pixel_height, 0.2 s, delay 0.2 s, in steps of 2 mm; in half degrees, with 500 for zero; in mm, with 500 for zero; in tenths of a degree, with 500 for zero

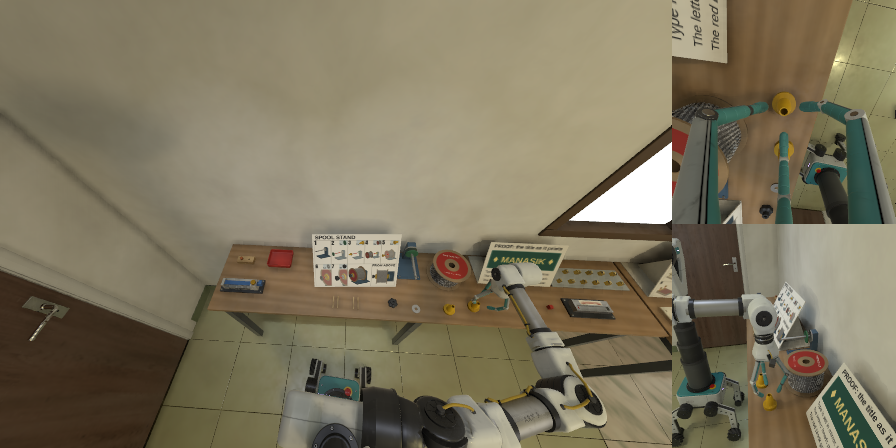R 665 1037 346, 0 100 0, -40 0 -92, 55, tips 0 -34 199, 29 17 200, -29 17 200. Base. Camera 1905, -1 79 61, 100 1 0

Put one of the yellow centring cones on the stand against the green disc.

R477303414500500500501t500500500i500500500m500500500 B500500500
